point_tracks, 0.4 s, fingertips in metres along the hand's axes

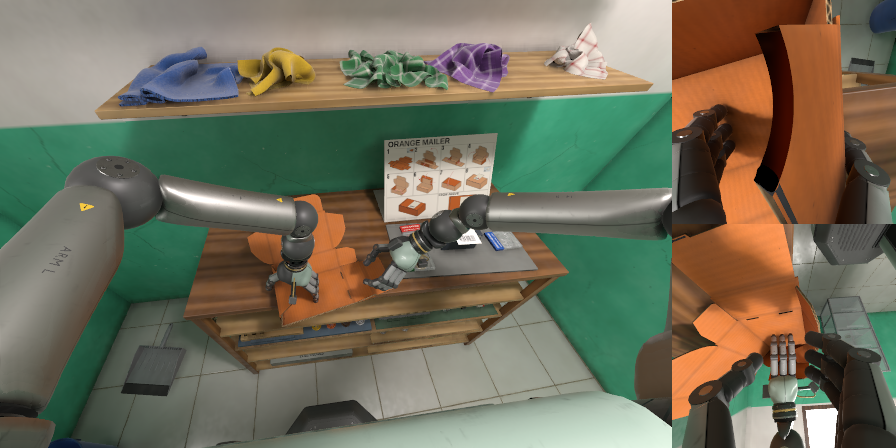R 98 134 683, -70 55 46, 14 73 -67, 48, tips 0 -34 145, 23 32 146, 0 32 147, -23 32 147. L -129 195 732, -18 65 74, -98 -14 -12, 119, tips 0 69 145, 23 -71 146, 0 -68 146, -23 -66 147. Base. Head -7 48. Camera 1506, 0 -67 -74
0: (405.8, 249.4, 0.628)
1: (367.3, 260.9, 0.705)
2: (373.1, 282.0, 0.660)
3 thumb: (0.000, -0.034, 0.145)
4 index: (0.023, 0.032, 0.146)
5 middle: (0.000, 0.032, 0.147)
6 ring: (-0.023, 0.032, 0.147)
10: (293.9, 267.5, 0.644)
11: (268.1, 285.8, 0.724)
12: (314.7, 290.8, 0.740)
13 thumb: (0.000, 0.069, 0.145)
14 index: (0.023, -0.071, 0.146)
15 middle: (0.000, -0.068, 0.146)
16 ring: (-0.023, -0.066, 0.147)
base: (0.000, 0.000, 0.000)
head: (-0.118, 0.837)

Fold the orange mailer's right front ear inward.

0: (405.7, 249.2, 0.629)
1: (367.3, 260.7, 0.707)
2: (373.1, 281.8, 0.662)
4 index: (0.023, 0.032, 0.147)
10: (296.6, 270.0, 0.655)
11: (268.5, 285.5, 0.733)
12: (314.1, 293.6, 0.752)
13 thumb: (0.000, 0.067, 0.145)
14 index: (0.023, -0.062, 0.147)
15 middle: (0.000, -0.070, 0.146)
16 ring: (-0.023, -0.069, 0.146)
